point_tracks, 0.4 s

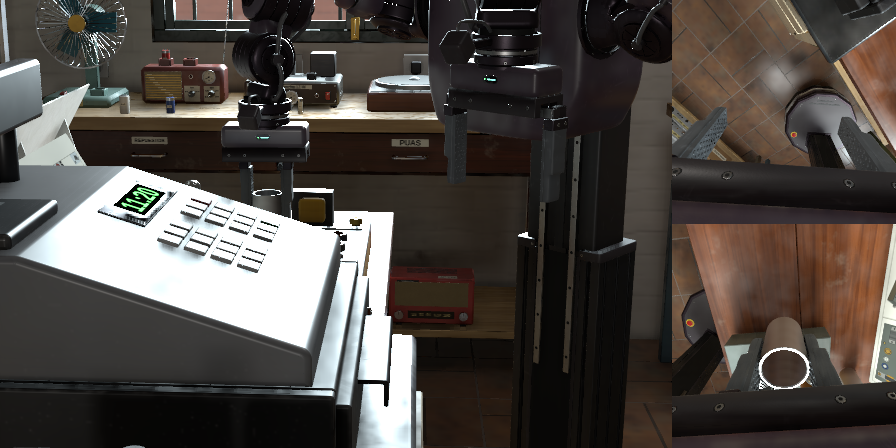R -92 -15 1475, 1 97 25, -100 -1 8, 39. L 172 -45 1137, 0 97 26, -69 -18 70, 110. Base. Camera 561, 0 -97 -26
0: (264.5, 123.1, 1.445)
1: (288.4, 211.7, 1.473)
2: (245.2, 211.3, 1.478)
10: (504.6, 62.9, 1.106)
11: (452.5, 169.9, 1.183)
12: (552.6, 189.2, 1.092)
base: (0.000, 0.000, 0.000)

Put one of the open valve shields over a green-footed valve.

0: (250.5, 104.3, 1.517)
1: (269.7, 188.8, 1.547)
2: (236.6, 188.6, 1.550)
10: (504.2, 62.3, 1.107)
11: (452.1, 169.2, 1.183)
12: (552.1, 188.5, 1.092)
base: (0.000, 0.000, 0.001)
